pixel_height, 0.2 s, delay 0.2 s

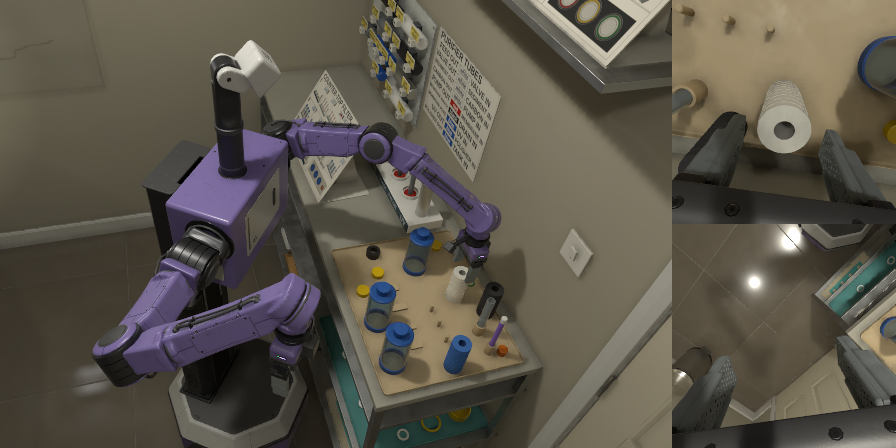R -17 966 554, 0 100 0, 34 0 94, 94. L 457 1226 1040, 0 100 1, -28 -1 96, 70. Base. Camera 1366, 5 72 70, 100 -7 0

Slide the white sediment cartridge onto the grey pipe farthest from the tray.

R291366400 L462271124500500500500 B500500500
